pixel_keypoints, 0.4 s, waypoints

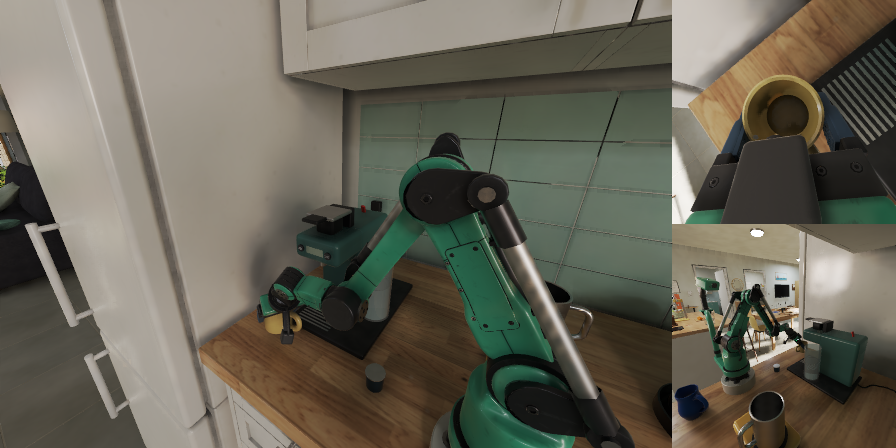R -124 186 550, -29 52 80, 89 -16 43, 60. Camera 427, 0 -94 -35

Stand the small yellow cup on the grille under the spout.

R455592544451615587482617514
